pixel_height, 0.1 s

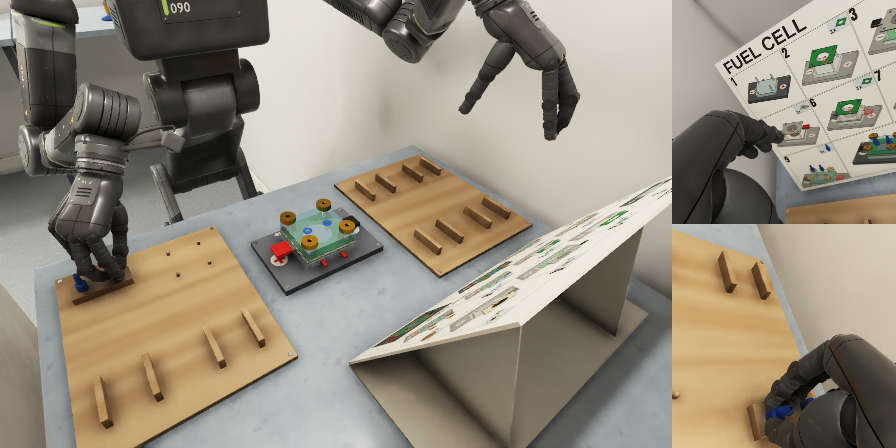R -315 416 389, -1 100 -9, -11 -9 -99, 6, tips 15 36 124, 24 55 126, 7 58 125, -10 40 61, -21 39 55. L 241 211 489, 0 100 0, -80 0 59, 96, tips 15 12 123, 21 -106 124, 4 -106 125, -13 -107 122, -28 -105 102. Base. Camera 446, 2 64 77, 100 -3 0

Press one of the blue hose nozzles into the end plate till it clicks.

R114266030500500500494t502514495i498492497m499495498r500501498l500500498 L507116235t500500500i500500500m500500500r500501500l500500500 B500500500
